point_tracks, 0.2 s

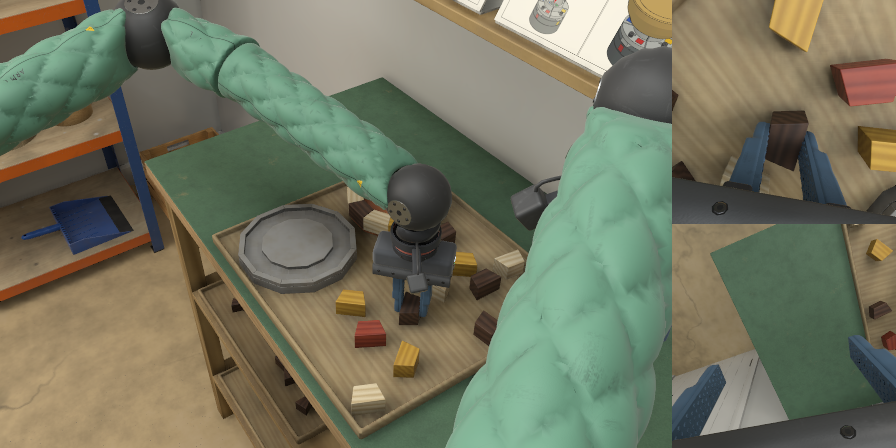R 239 74 644, 3 75 66, -42 -59 70, 110. L 114 122 1057, 3 75 66, -96 -16 23, 27. Camera 823, -4 -75 -66
0: (625.9, 202.0, 0.566)
1: (646.2, 353.7, 0.599)
2: (550.3, 259.2, 0.690)
10: (414.1, 245.4, 0.978)
11: (395.4, 300.7, 1.062)
12: (425.9, 306.6, 1.051)

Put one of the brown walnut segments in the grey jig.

0: (625.7, 202.0, 0.566)
1: (646.3, 353.7, 0.599)
2: (550.3, 259.3, 0.689)
10: (411.2, 230.8, 0.963)
11: (401.1, 289.7, 1.044)
12: (415.2, 292.2, 1.039)
